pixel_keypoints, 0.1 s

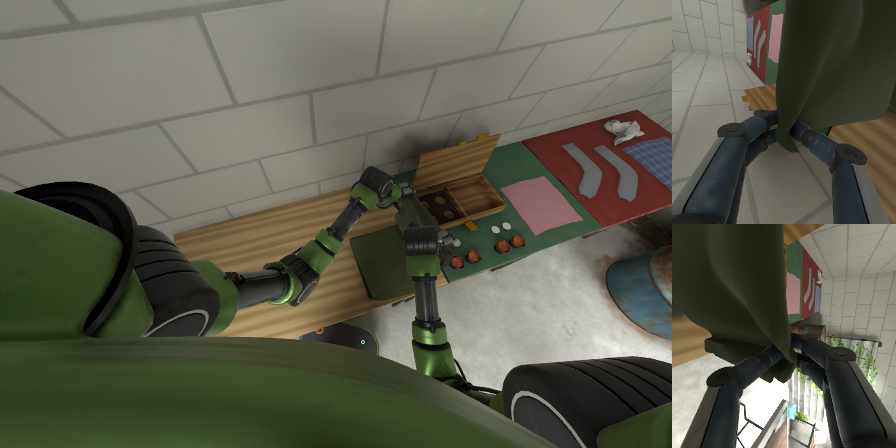R 354 53 750, 79 -14 59, 41 -60 -69, 0, tips 0 -8 143, 12 8 146, -12 8 147. L 262 -107 834, 79 -15 59, -40 60 69, 0, tips 0 12 142, 12 -5 147, -12 -6 145. Base. Camera 1003, 0 -46 -89

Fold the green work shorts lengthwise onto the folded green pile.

R592532505611525502615521502t500526484i500476486m500475486 L557454507577456504580450504t500474486i500526485m500522487
